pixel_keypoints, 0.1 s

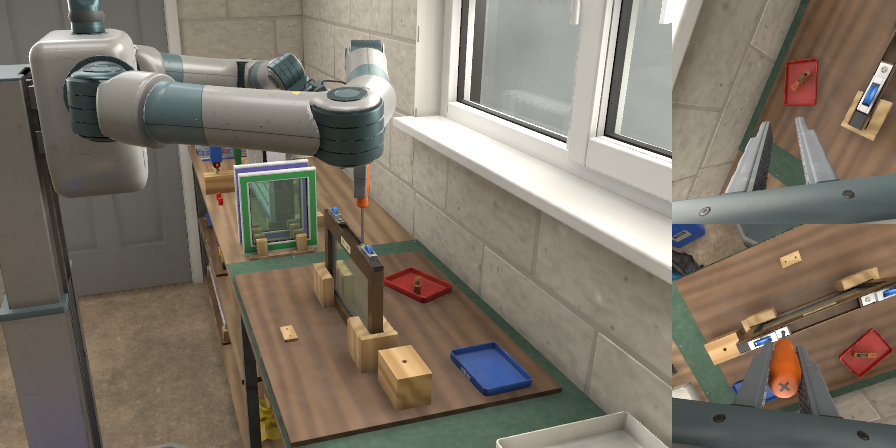R 53 -71 1328, -1 93 36, 24 -35 91, 27. L 28 -161 1617, 56 76 32, -56 64 -53, 30. Base. Camera 782, -1 -93 -36

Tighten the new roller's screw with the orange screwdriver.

R526362500522450513528447490 L483343500 B500500500
